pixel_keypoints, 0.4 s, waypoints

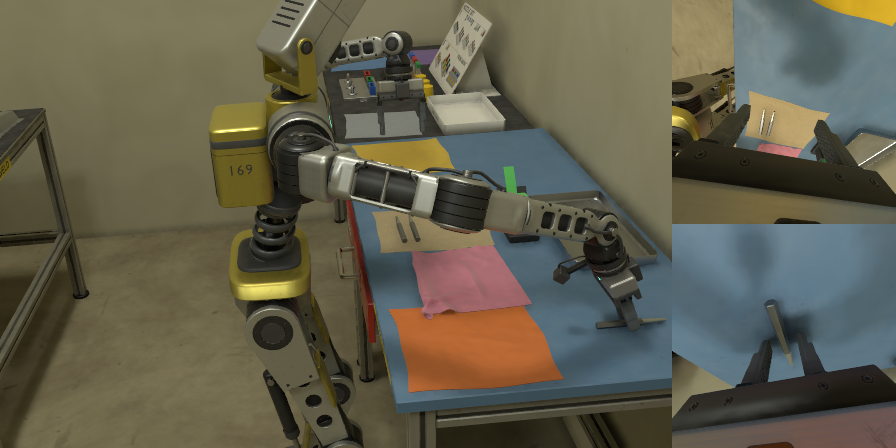R 539 172 1424, 43 80 42, -7 -44 90, 36. L 167 -239 1934, 8 98 20, 99 -9 7, 90. Base. Camera 1713, -6 -90 -44

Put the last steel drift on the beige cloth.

R771563500791642511787633489 L562284500586354500544359500 B501500500
